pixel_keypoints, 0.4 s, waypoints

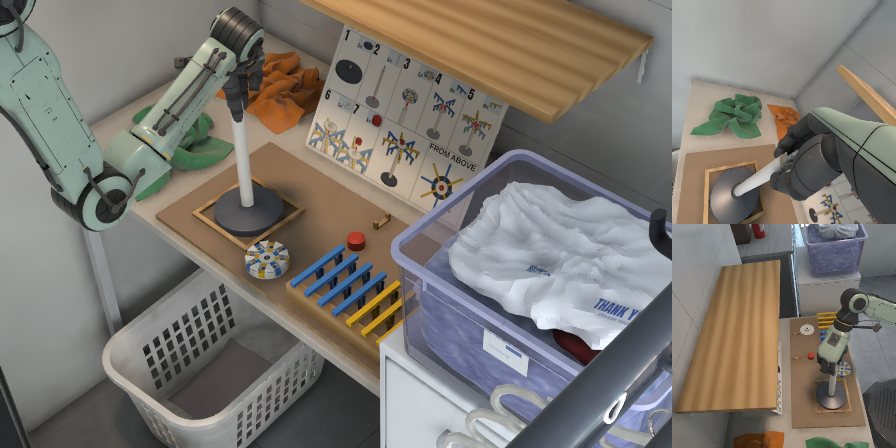R -181 -218 1953, 2 73 68, -7 -68 73, 19, tips 20 34 149, 31 73 150, 8 71 150, -13 48 80. Camera 1437, -3 -73 -68

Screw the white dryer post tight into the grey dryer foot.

R395240500398327504404318496t502526492i498486495m499488494r500500494
